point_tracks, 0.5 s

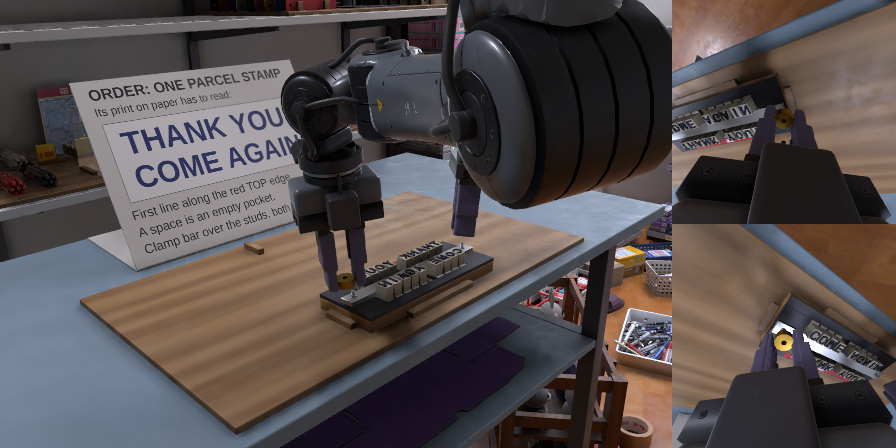R 179 1 874, -6 96 27, -9 26 -96, 22. L 10 60 725, 11 91 41, -97 19 -16, 22. Base. Camera 1177, -3 -94 -34
0: (472.6, 138.4, 0.842)
1: (460.7, 219.6, 0.894)
2: (464.0, 227.5, 0.854)
10: (332.2, 177.9, 0.676)
11: (326.3, 277.6, 0.722)
12: (360.9, 270.3, 0.729)
base: (0.000, 0.000, 0.000)

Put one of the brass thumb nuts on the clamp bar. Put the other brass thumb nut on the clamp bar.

0: (473.0, 138.2, 0.843)
1: (461.9, 221.4, 0.885)
2: (463.5, 225.2, 0.865)
10: (337.9, 176.5, 0.686)
11: (341.9, 273.7, 0.732)
12: (356.7, 268.0, 0.740)
